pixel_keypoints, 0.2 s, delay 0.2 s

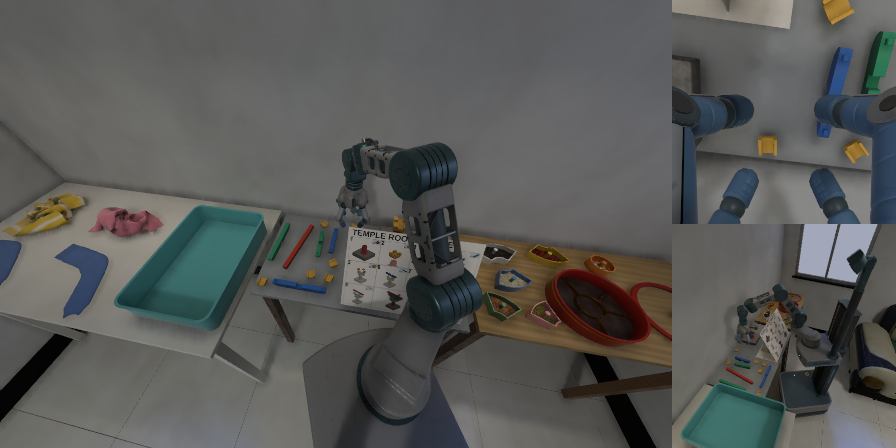R 61 -24 876, 0 67 74, -68 -55 49, 68, tips 0 -43 157, 44 0 157, 0 44 157, -43 0 157. Base. Head -15 48. Camera 1552, 0 -67 -74

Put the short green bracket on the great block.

R489464521499509515484487523i501500500m500500500r499500500 B500500500
